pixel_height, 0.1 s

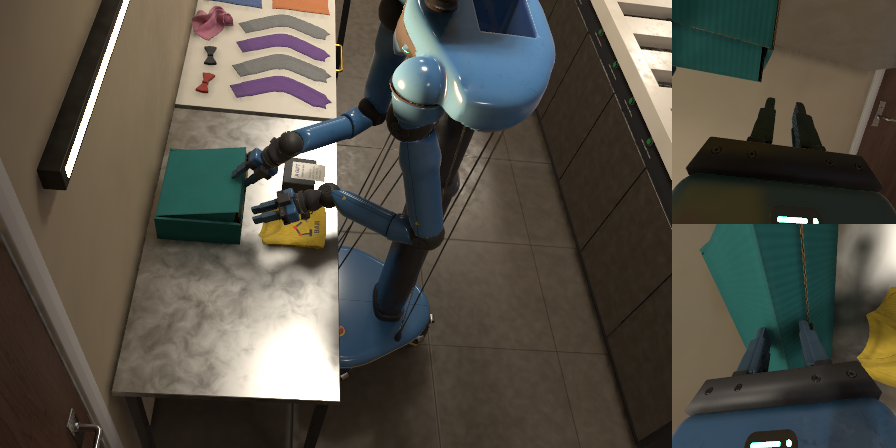R -103 1507 1324, -65 76 -1, 76 65 0, 42. L -42 1463 1146, -93 34 -16, 17 0 -99, 26. Base. Camera 1653, 10 79 61, 99 -13 0

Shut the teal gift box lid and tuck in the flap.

R241177144501500492499 L256214189 B500500500
